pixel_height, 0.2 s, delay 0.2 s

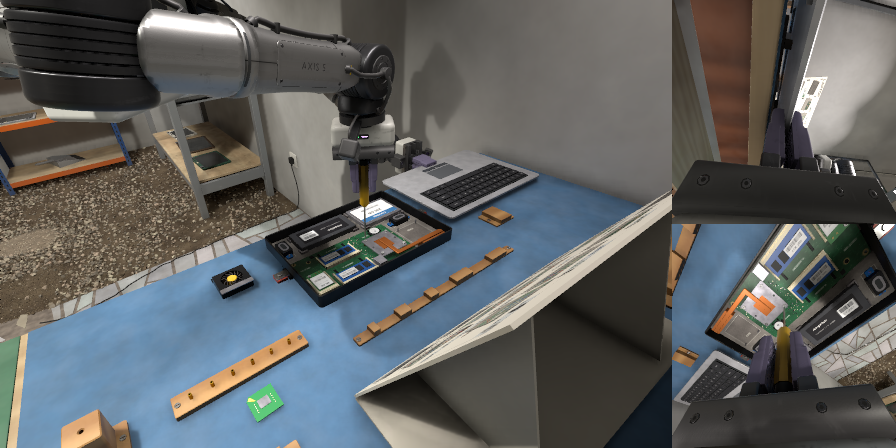R 30 266 543, 0 100 0, -100 0 5, 16. L 219 394 877, 55 0 -83, 0 -100 0, 5. Base. Camera 406, -4 54 84, 100 7 0

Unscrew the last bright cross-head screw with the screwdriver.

R363182138500500500484 L427165012500500500495 B500500500
